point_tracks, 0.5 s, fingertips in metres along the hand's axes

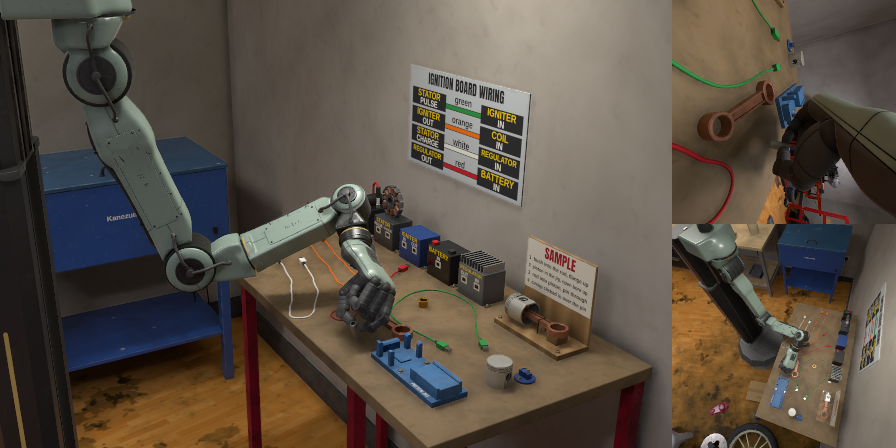R 32 198 1506, -42 89 -17, 70 19 -69, 0, tips 23 42 129, 24 69 131, 8 53 82, -13 50 73. Base. Camera 734, 0 -94 -35
0: (378.2, 270.8, 1.526)
1: (348.4, 326.8, 1.513)
2: (356.0, 329.8, 1.499)
3 thumb: (0.023, 0.042, 0.129)
4 index: (0.024, 0.069, 0.131)
5 middle: (0.008, 0.053, 0.082)
6 ring: (-0.013, 0.050, 0.073)
base: (0.000, 0.000, 0.000)

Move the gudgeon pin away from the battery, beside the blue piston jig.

0: (386.5, 278.5, 1.561)
1: (350.8, 326.2, 1.517)
2: (358.9, 328.9, 1.504)
3 thumb: (0.023, 0.045, 0.127)
4 index: (0.025, 0.066, 0.129)
